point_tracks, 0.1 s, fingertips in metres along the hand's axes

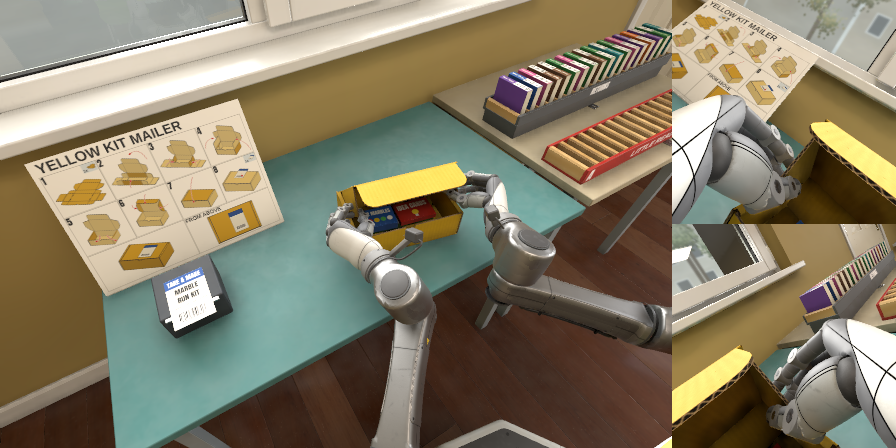R 254 -83 777, -62 -25 74, 65 -69 31, 8, tips 16 36 134, 25 63 137, 7 58 137, -12 60 130. L 39 -23 743, 16 -47 87, 97 24 -6, 3, tips 17 -40 134, 25 -62 136, 7 -57 134, -12 -62 130. Base. Camera 649, -7 -66 -75
0: (504.5, 195.5, 0.688)
1: (447.5, 189.3, 0.773)
2: (454.4, 180.9, 0.782)
3 thumb: (0.016, 0.036, 0.134)
4 index: (0.025, 0.063, 0.137)
5 middle: (0.007, 0.058, 0.137)
6 ring: (-0.012, 0.060, 0.130)
10: (345.5, 241.3, 0.639)
11: (358.7, 213.2, 0.742)
12: (348.2, 210.6, 0.744)
13 thumb: (0.017, -0.040, 0.134)
14 index: (0.025, -0.062, 0.136)
15 middle: (0.007, -0.057, 0.134)
16 ring: (-0.012, -0.062, 0.130)
base: (0.000, 0.000, 0.000)

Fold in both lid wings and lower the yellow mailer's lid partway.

0: (504.0, 195.1, 0.689)
1: (446.7, 189.6, 0.773)
2: (453.8, 180.8, 0.782)
3 thumb: (0.016, 0.035, 0.133)
4 index: (0.024, 0.062, 0.136)
5 middle: (0.007, 0.059, 0.136)
6 ring: (-0.012, 0.062, 0.130)
10: (346.0, 241.1, 0.641)
11: (359.0, 213.1, 0.744)
12: (349.7, 210.8, 0.745)
13 thumb: (0.015, -0.048, 0.132)
14 index: (0.023, -0.051, 0.133)
15 middle: (0.007, -0.056, 0.134)
16 ring: (-0.011, -0.061, 0.131)
